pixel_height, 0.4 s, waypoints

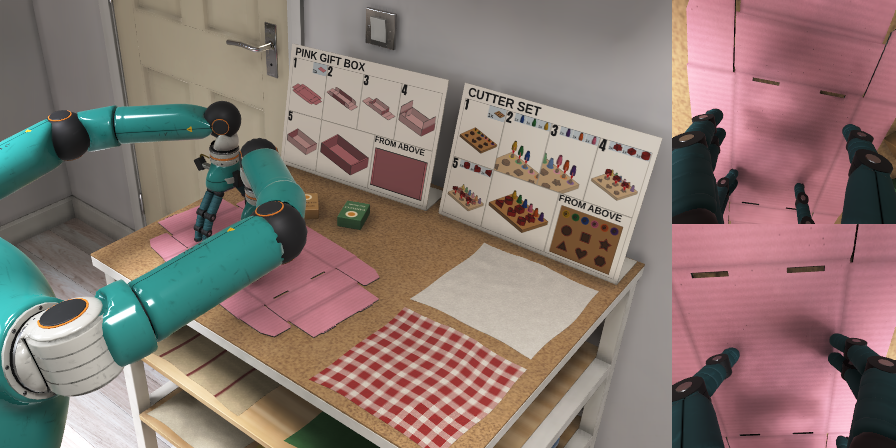R -140 872 1256, 0 100 0, -74 0 -68, 100, tips 0 -59 145, 12 58 147, -12 58 146. L -222 840 1357, -2 100 1, 64 1 77, 126, tips 0 75 145, 12 -74 147, -12 -74 146. Base. Camera 897, 0 53 85, 100 0 0

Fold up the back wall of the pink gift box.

R264266013500500500501t500500500i500500500m500500500 Lt500499500i500500500m500501500
